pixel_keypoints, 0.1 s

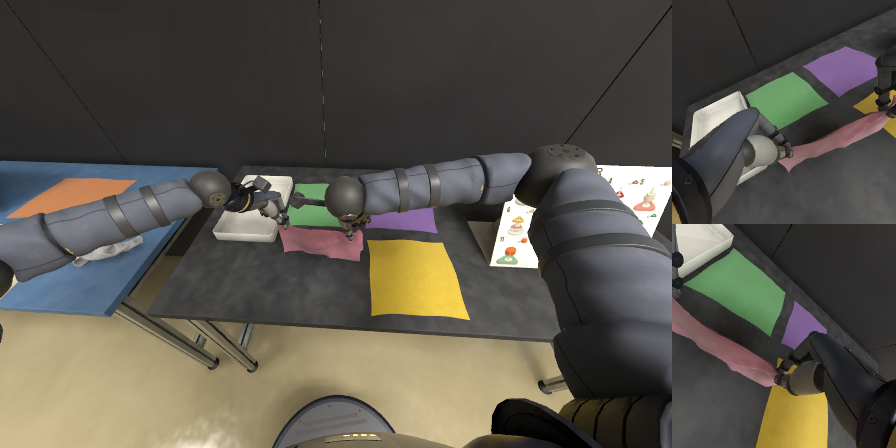R 38 26 596, 8 73 68, 20 -68 71, 0, tips 14 39 125, 17 52 126, 6 45 63, -10 43 56, -22 41 51. L -142 -1 622, 36 72 59, -20 68 -71, 0, tips 15 -43 126, 16 -56 127, 6 -45 63, -11 -43 55, -22 -42 51. Base. Head -8 46. Camera 579, 0 -70 -72

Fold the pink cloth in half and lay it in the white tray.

R513446486515508488516500488t503522491i503478490m500500500r500500500l500500500 L424438478447495482450488482t502477491i505526489m500500500r500500500l500500501 B500500500
